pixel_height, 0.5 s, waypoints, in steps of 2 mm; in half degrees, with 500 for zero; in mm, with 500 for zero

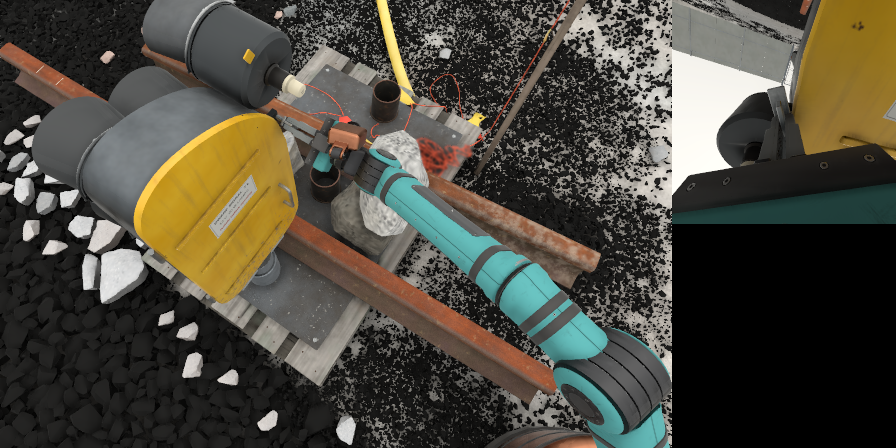R -105 861 571, -84 0 54, -46 51 -73, 6. Camera 1743, -1 93 36, 100 1 0

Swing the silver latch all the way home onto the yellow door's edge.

R290123441476500515494
